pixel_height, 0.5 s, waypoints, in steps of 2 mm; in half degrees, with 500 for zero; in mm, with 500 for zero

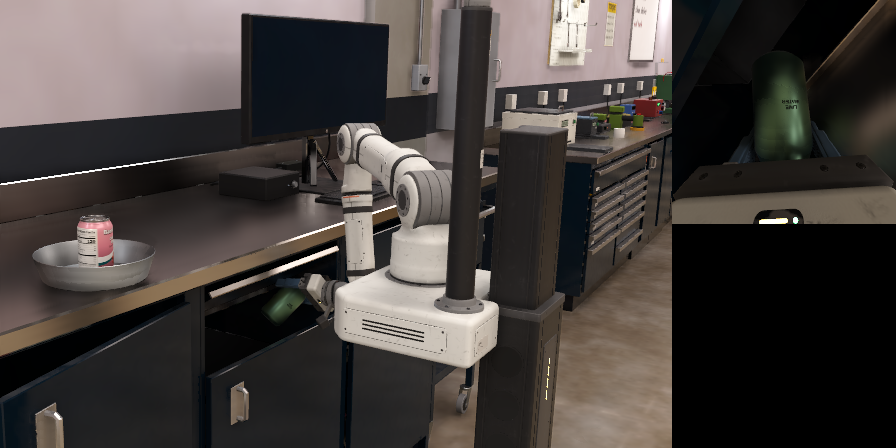R -109 622 2080, -86 11 51, -43 -70 -57, 64. Camera 1453, 1 21 98, 100 -3 0

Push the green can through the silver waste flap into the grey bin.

R274283421509500514496
